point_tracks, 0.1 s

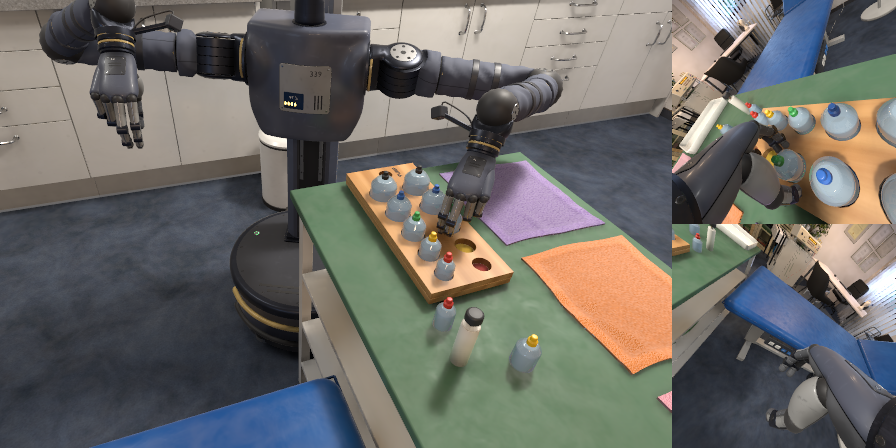R -371 -172 860, -6 78 63, 18 63 -76, 57, tips 15 11 124, 24 83 125, 6 83 125, -10 40 66, -21 39 60. L 227 -9 907, -5 77 63, 45 -54 71, 56, tips 15 -11 124, 24 -82 126, 7 -82 125, -10 -40 66, -22 -40 58. Base. Camera 600, 5 -78 -63
0: (120.8, 66.9, 0.785)
1: (138.7, 121.1, 0.889)
2: (132.7, 140.8, 0.831)
3: (0.015, 0.011, 0.124)
4: (0.024, 0.083, 0.125)
5: (0.006, 0.083, 0.125)
6: (-0.010, 0.040, 0.066)
7: (-0.021, 0.039, 0.060)
10: (464.6, 166.1, 0.832)
11: (455.6, 208.1, 0.934)
12: (445.0, 228.8, 0.881)
13: (0.015, -0.011, 0.124)
14: (0.024, -0.082, 0.126)
15: (0.007, -0.082, 0.125)
16: (-0.010, -0.040, 0.066)
17: (-0.022, -0.040, 0.058)
base: (0.000, 0.000, 0.000)

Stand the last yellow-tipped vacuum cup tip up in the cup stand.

0: (120.8, 66.9, 0.785)
1: (138.7, 121.1, 0.890)
2: (132.7, 140.9, 0.831)
3: (0.015, 0.010, 0.124)
5: (0.007, 0.082, 0.125)
6: (-0.010, 0.040, 0.065)
10: (465.0, 164.7, 0.830)
11: (455.9, 207.0, 0.932)
12: (445.4, 227.7, 0.879)
base: (0.000, 0.000, -0.001)
